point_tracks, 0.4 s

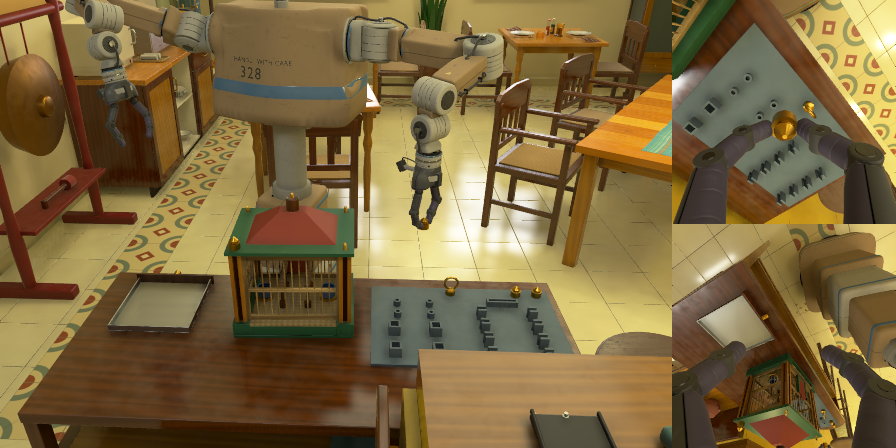R -531 -229 1503, 21 92 33, 56 -39 73, 69, tips 0 -43 146, 0 42 147. L 212 -6 1365, 1 89 46, 68 -35 65, 18, tips 0 18 145, 0 -16 146. Base. Camera 854, -1 -88 -47
0: (118.9, 91.0, 1.463)
1: (120.2, 141.0, 1.470)
2: (147.6, 131.6, 1.536)
3: (0.000, -0.043, 0.146)
4: (0.000, 0.042, 0.147)
10: (426.3, 174.2, 1.310)
11: (427.7, 217.7, 1.378)
12: (418.6, 223.2, 1.353)
13: (0.000, 0.018, 0.145)
14: (0.000, -0.016, 0.146)
base: (0.000, 0.000, 0.000)

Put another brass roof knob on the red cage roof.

0: (118.7, 91.0, 1.463)
1: (119.9, 141.1, 1.470)
2: (147.5, 131.6, 1.536)
4: (0.000, 0.043, 0.147)
10: (389.1, 153.5, 1.289)
11: (390.4, 199.8, 1.353)
12: (384.3, 202.9, 1.338)
13: (0.000, 0.006, 0.141)
14: (0.000, 0.002, 0.138)
base: (0.000, 0.000, 0.001)
